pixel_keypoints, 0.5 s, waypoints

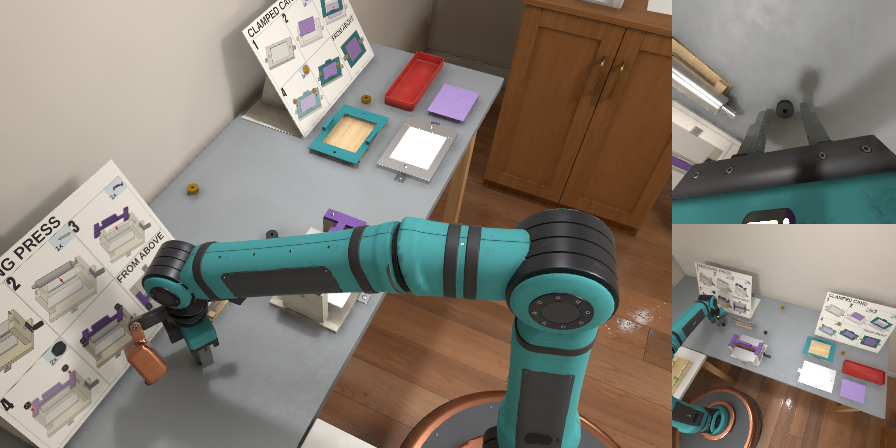R -244 225 1083, -1 67 75, 52 64 -56, 44. Camera 1795, -1 -67 -75

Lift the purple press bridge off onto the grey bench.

R421519441407554449405602445
